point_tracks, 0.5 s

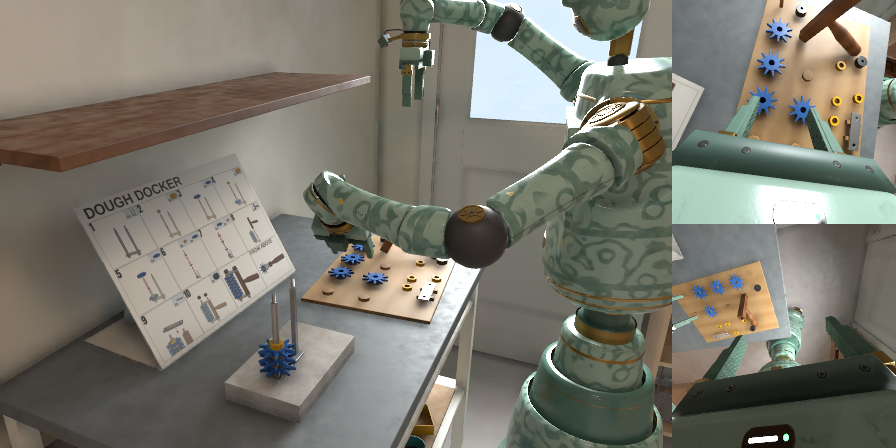R 190 -311 1337, 1 93 36, 36 -34 87, 110. L 35 55 1144, 23 50 83, 94 11 -32, 66. Base. Camera 552, -1 -93 -36
0: (414.0, 45.9, 1.294)
1: (405.4, 100.7, 1.280)
2: (417.9, 93.5, 1.393)
10: (338.8, 220.0, 1.044)
11: (371.0, 251.3, 1.130)
12: (332.2, 246.3, 1.158)
base: (0.000, 0.000, 0.000)

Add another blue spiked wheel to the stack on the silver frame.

0: (414.0, 45.9, 1.294)
1: (405.4, 100.7, 1.280)
2: (418.0, 93.5, 1.393)
10: (332.1, 212.9, 1.156)
11: (367.6, 245.2, 1.225)
12: (336.2, 237.2, 1.271)
